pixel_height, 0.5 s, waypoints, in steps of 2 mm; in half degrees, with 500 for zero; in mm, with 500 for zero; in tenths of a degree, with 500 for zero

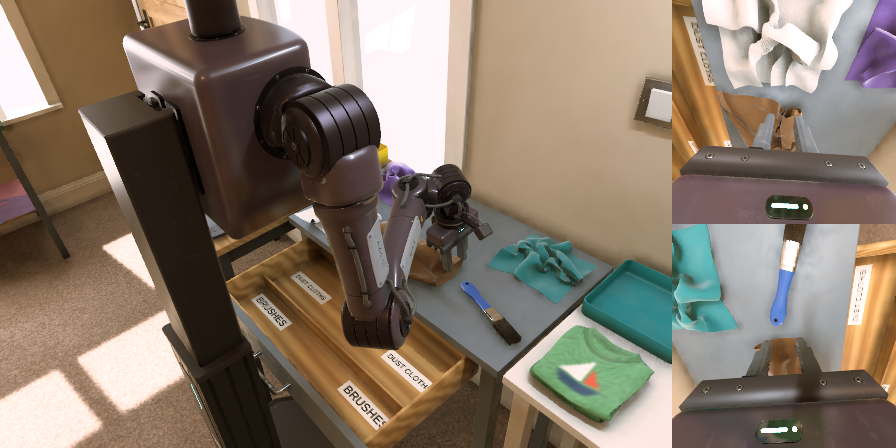R 191 723 814, 11 99 9, -78 14 -61, 36. L 8 726 1061, 19 98 -8, 79 -10 61, 28. Base. Camera 1613, -6 59 80, 100 10 0

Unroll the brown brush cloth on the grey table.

R397250428533500457500 L365203443 B500500500
